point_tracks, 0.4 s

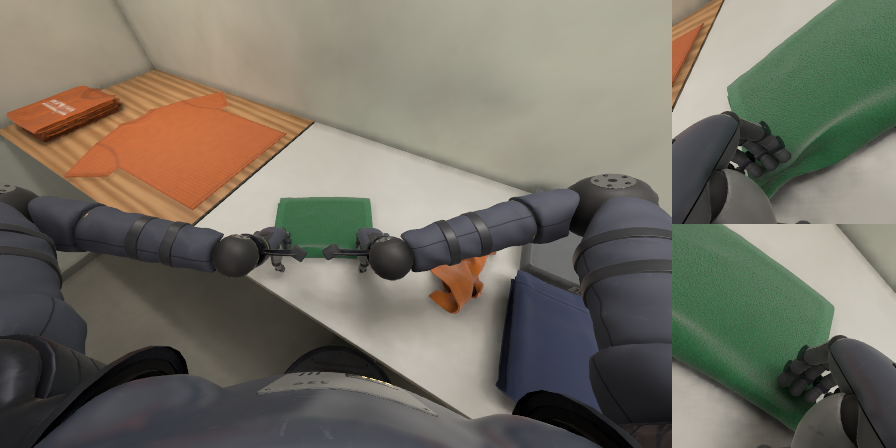R 67 88 599, -7 59 80, 3 -80 59, 54, tips 15 12 124, 21 81 125, 4 82 125, -13 82 121, -28 84 109. L -139 86 601, 7 59 80, -3 80 -59, 54, tips 14 -12 124, 21 -82 125, 4 -82 125, -13 -82 121, -27 -84 109. Base. Head 6 54. Camera 564, 0 -58 -81
0: (368.8, 230.5, 0.503)
1: (360.5, 268.6, 0.577)
2: (359.6, 243.8, 0.621)
3: (0.015, 0.012, 0.124)
4: (0.021, 0.081, 0.125)
5: (0.004, 0.082, 0.125)
6: (-0.013, 0.082, 0.121)
7: (-0.028, 0.084, 0.109)
10: (269.6, 229.6, 0.505)
11: (280.7, 267.9, 0.579)
12: (285.4, 243.3, 0.623)
13: (0.014, -0.012, 0.124)
14: (0.021, -0.082, 0.125)
15: (0.004, -0.082, 0.125)
16: (-0.013, -0.082, 0.121)
17: (-0.027, -0.084, 0.109)
base: (0.000, 0.000, 0.000)
head: (0.099, 0.948)

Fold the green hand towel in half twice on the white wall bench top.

0: (370.9, 235.2, 0.500)
1: (360.6, 269.8, 0.581)
2: (359.5, 244.0, 0.621)
4: (0.021, 0.082, 0.125)
10: (267.7, 233.7, 0.503)
11: (281.3, 268.8, 0.584)
12: (285.4, 243.4, 0.624)
13: (0.015, -0.012, 0.124)
14: (0.021, -0.081, 0.125)
